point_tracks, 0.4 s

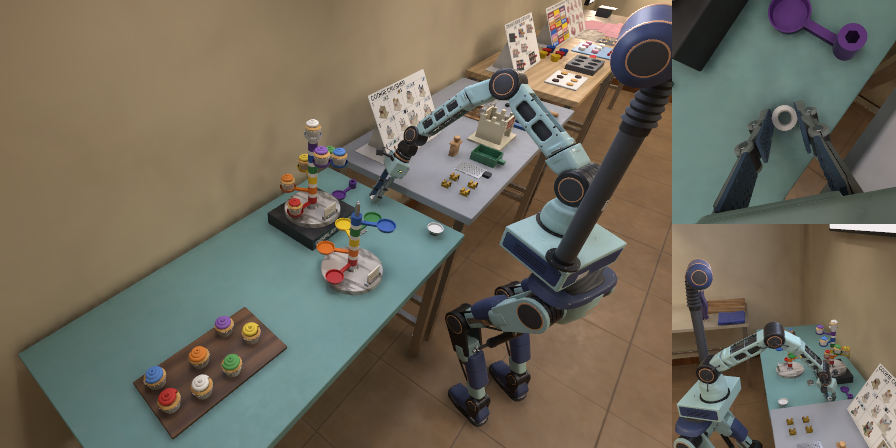R 155 -114 1651, -47 72 51, -15 -64 75, 30. Base. Camera 996, 4 -76 -64
0: (390.9, 170.1, 1.590)
1: (375.9, 197.9, 1.632)
2: (373.1, 190.3, 1.671)
base: (0.000, 0.000, 0.000)

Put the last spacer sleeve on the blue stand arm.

0: (391.8, 163.2, 1.565)
1: (375.7, 189.3, 1.619)
2: (374.5, 186.3, 1.634)
